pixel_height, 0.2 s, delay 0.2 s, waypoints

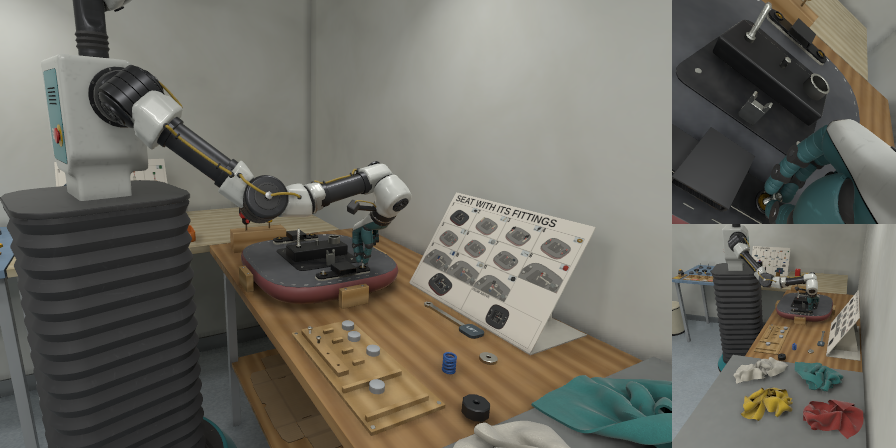R 82 392 1106, 0 100 0, -45 0 89, 2, tips 15 37 124, 24 54 125, 7 55 125, -10 41 60, -22 40 55. Base. Camera 473, 0 26 97, 100 -2 0

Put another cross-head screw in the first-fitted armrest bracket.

R362258080500500500498t501504499i500498499m500498499r500500500l500500500 B500500500
